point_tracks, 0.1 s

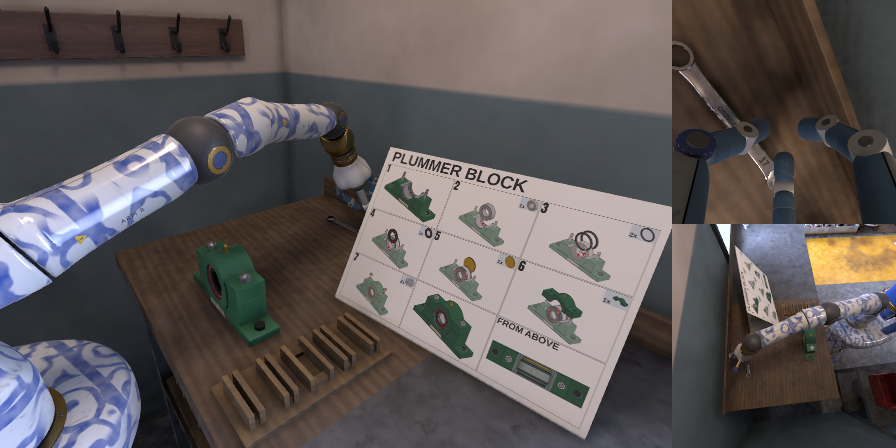R 73 -47 955, 34 67 66, 91 -6 -41, 28, tips 0 -22 147, 19 11 147, -19 11 147. Base. Camera 1292, 1 -90 -43
0: (348.8, 167.8, 0.875)
1: (355.3, 204.9, 0.964)
2: (373.1, 203.5, 0.945)
3: (0.000, -0.022, 0.147)
4: (0.019, 0.011, 0.147)
5: (-0.019, 0.011, 0.147)
base: (0.000, 0.000, 0.000)

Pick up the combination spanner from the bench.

0: (348.6, 174.8, 0.883)
1: (355.5, 210.6, 0.973)
2: (373.2, 209.1, 0.954)
